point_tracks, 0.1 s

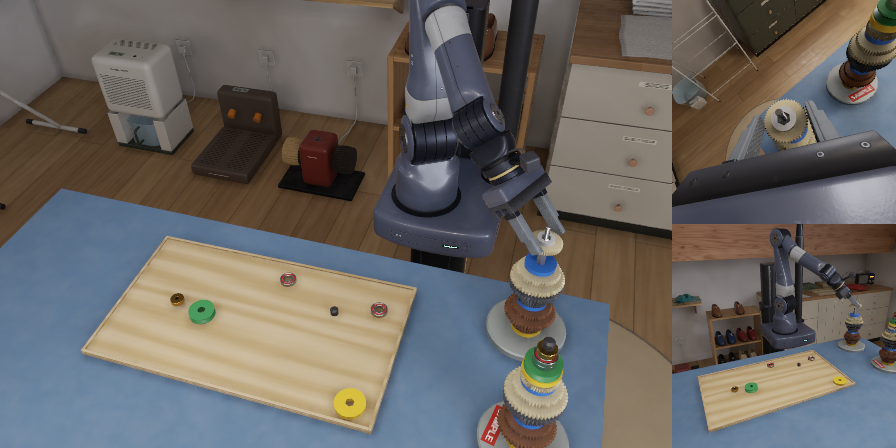R 354 23 1067, 53 85 7, -73 49 -48, 56. Base. Camera 1017, -6 -73 -68
0: (508.7, 175.9, 1.058)
1: (557.2, 225.5, 1.085)
2: (531.5, 248.1, 1.049)
base: (0.000, 0.000, 0.000)

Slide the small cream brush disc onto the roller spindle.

0: (506.6, 189.4, 1.078)
1: (552.6, 239.1, 1.103)
2: (530.6, 258.8, 1.071)
